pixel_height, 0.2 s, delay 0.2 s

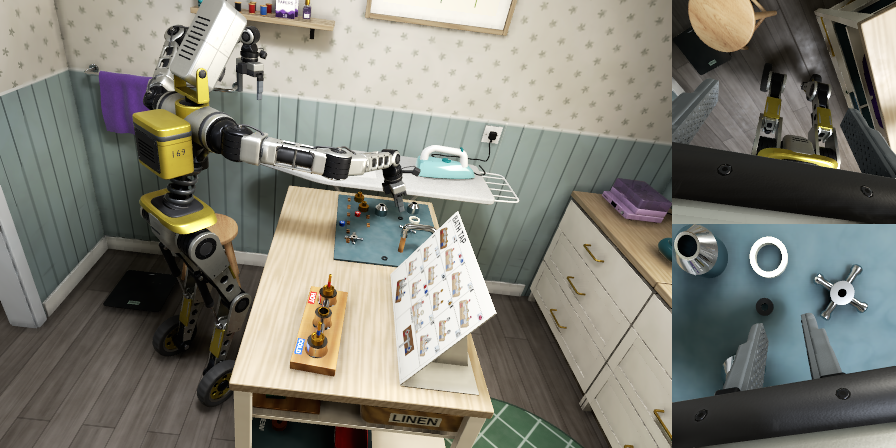R 327 771 1394, 36 93 7, 21 0 -98, 32. L -286 494 1690, 0 100 0, 74 0 -67, 110. Base. Camera 852, 6 53 84, 99 -11 0

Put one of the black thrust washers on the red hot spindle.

R400206064500490501500 L249092358500500500500 B500500500
